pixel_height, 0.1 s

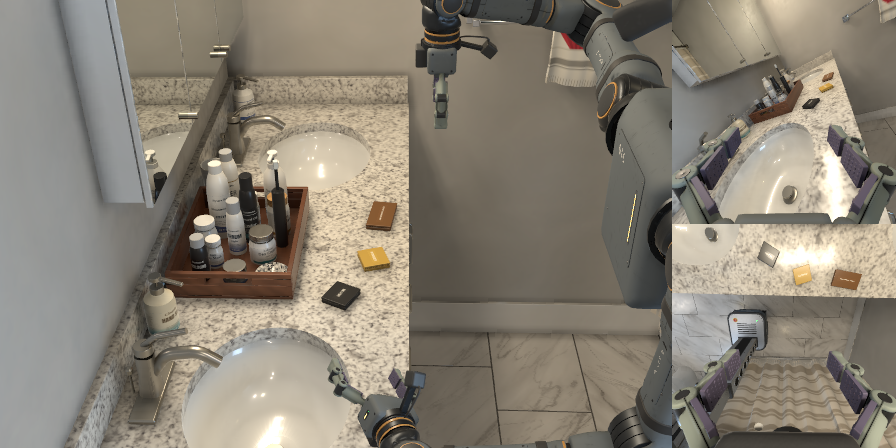R 170 707 1444, 0 100 0, 7 0 100, 106. L 9 964 1030, -29 2 96, 85 46 25, 106. Camera 1106, -2 55 84, 100 4 0

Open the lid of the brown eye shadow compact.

R439113400500500500500 L366356139507501496500
